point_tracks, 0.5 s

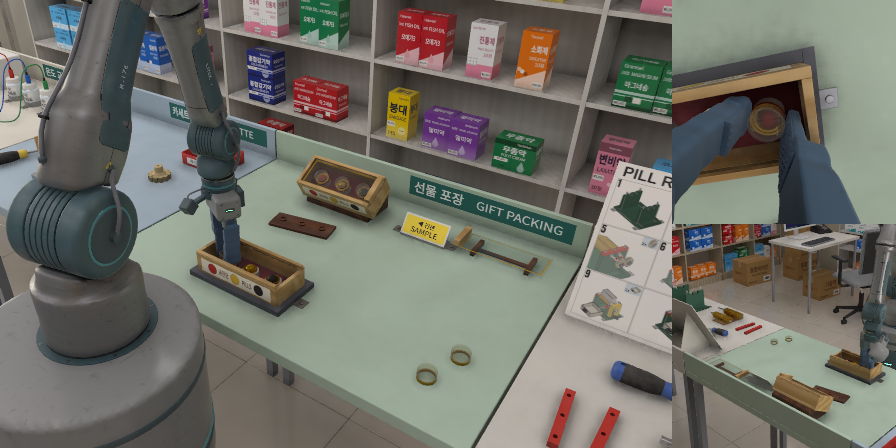R -228 53 1220, -1 85 52, -46 -47 75, 32. Base. Camera 1574, 2 -85 -52
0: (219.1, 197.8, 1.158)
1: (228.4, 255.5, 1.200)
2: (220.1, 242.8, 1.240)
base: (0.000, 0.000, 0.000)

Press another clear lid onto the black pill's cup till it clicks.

0: (218.7, 197.7, 1.158)
1: (229.1, 257.2, 1.195)
2: (218.5, 240.8, 1.246)
